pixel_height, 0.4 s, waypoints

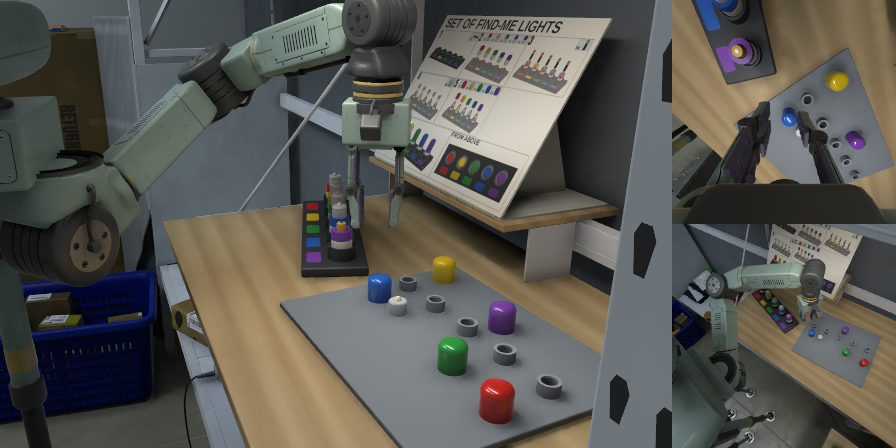R 52 259 793, 0 100 0, 99 0 -17, 35. Base. Camera 376, 0 33 94, 100 1 0

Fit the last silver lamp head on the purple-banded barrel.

R396238104500461500500
